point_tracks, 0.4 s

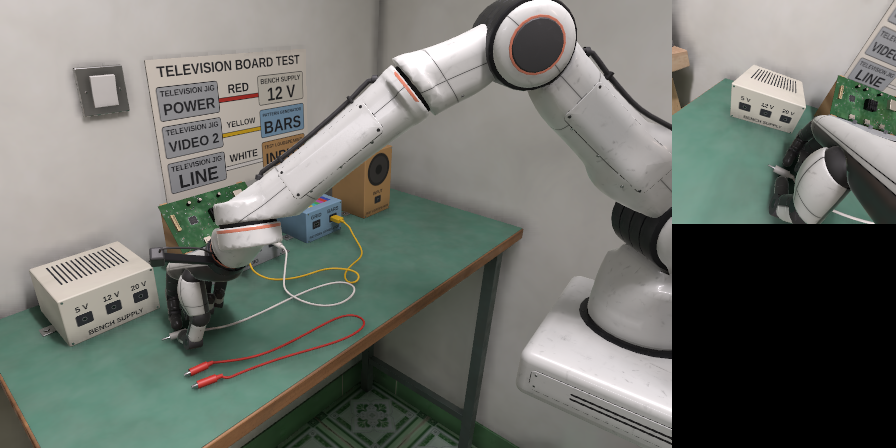R -264 193 809, -21 94 27, -54 -35 77, 9, tips 24 45 155, 25 88 157, 9 62 105, -14 57 94, -30 55 85. Base. Camera 508, 0 -91 -41
0: (189.6, 271.9, 0.776)
1: (182.9, 340.2, 0.798)
2: (178.1, 331.4, 0.820)
3: (0.024, 0.045, 0.155)
4: (0.025, 0.088, 0.157)
5: (0.009, 0.062, 0.105)
6: (-0.014, 0.057, 0.094)
7: (-0.030, 0.055, 0.085)
base: (0.000, 0.000, 0.000)

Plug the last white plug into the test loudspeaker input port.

0: (190.3, 274.6, 0.778)
1: (183.5, 342.3, 0.801)
2: (178.9, 333.9, 0.822)
3: (0.024, 0.047, 0.154)
4: (0.025, 0.085, 0.157)
6: (-0.014, 0.057, 0.093)
7: (-0.030, 0.056, 0.085)
